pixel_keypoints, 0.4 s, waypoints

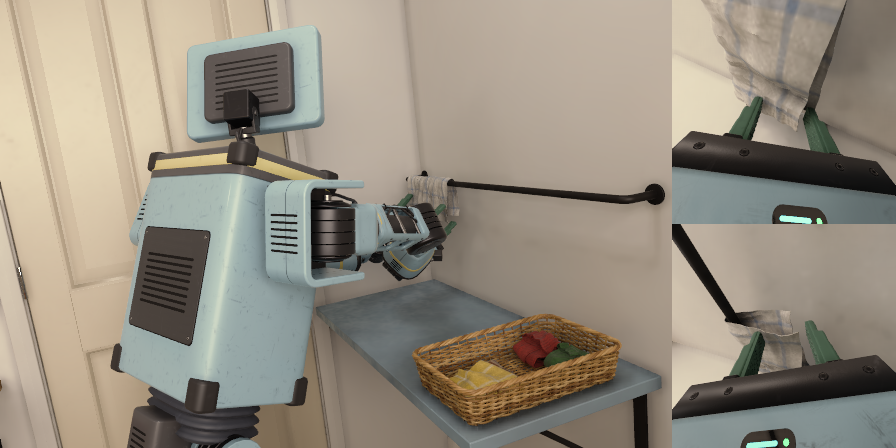R 321 -22 1566, 70 -65 30, 54 75 37, 55. L 249 -62 1744, 58 -67 47, 47 74 48, 56. Base. Camera 1352, -13 -98 -17

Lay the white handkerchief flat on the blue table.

R581528500603477502613499497 L556507500579481499571459502 B500500500
